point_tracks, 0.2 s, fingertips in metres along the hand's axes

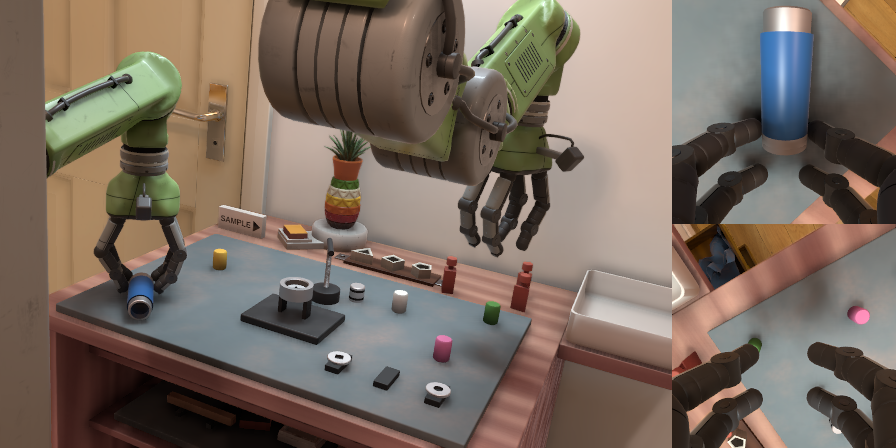R 207 17 924, -11 94 31, -78 11 -61, 33, tips 18 -25 147, 18 25 147, -18 25 147, -18 -25 147. L -261 72 980, -10 95 30, -97 -3 -24, 30, tips 18 23 146, 18 -23 146, -18 -19 146, -18 19 146. Base. Camera 429, 10 -95 -31
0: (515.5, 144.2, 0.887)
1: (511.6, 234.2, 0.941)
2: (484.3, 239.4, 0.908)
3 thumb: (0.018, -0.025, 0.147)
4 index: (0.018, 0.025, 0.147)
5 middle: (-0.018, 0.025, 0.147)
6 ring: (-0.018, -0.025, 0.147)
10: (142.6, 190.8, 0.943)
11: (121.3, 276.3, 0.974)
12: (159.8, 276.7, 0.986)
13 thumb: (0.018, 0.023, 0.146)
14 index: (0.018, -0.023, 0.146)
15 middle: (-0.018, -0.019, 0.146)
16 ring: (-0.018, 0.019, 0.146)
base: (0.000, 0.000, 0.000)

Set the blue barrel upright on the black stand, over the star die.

0: (515.5, 144.2, 0.887)
1: (511.5, 234.2, 0.941)
2: (484.5, 239.4, 0.908)
3 thumb: (0.018, -0.024, 0.146)
6 ring: (-0.018, -0.024, 0.147)
10: (142.6, 191.0, 0.943)
11: (128.1, 276.5, 0.976)
12: (153.0, 276.8, 0.984)
13 thumb: (0.018, 0.014, 0.143)
14 index: (0.018, -0.010, 0.142)
15 middle: (-0.018, -0.009, 0.142)
16 ring: (-0.018, 0.009, 0.142)
